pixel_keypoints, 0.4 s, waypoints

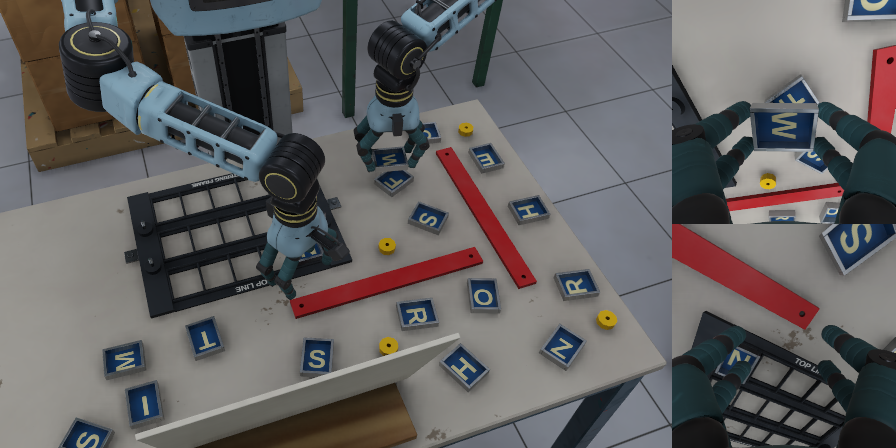R -55 67 1013, 0 62 78, -65 59 -47, 65, tips 19 -41 131, 19 41 131, -19 41 131, -19 -41 131. L 94 -119 1157, 1 63 78, 99 -10 6, 54, tips 19 35 131, 19 -35 131, -19 -35 131, -19 35 131. Base. Camera 900, 0 -63 -78

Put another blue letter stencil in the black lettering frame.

R459506492472545499453615486t500500500i500500500m500500500r500500500 L483280540495372523475347551t500498500i500503500m500503500r500497500
